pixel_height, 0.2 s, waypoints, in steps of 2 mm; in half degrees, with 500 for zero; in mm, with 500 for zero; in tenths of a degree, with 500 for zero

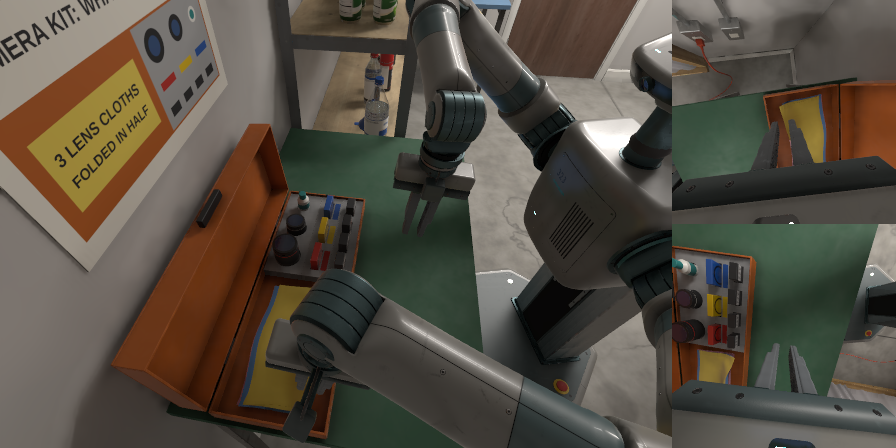R 149 551 455, -9 100 0, 98 8 -17, 19. L -47 560 160, -17 98 5, -97 -17 16, 18. Base. Camera 1503, -1 76 65, 100 2 0

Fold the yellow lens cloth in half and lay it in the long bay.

R436217475500500496500 L311381471 B500500500
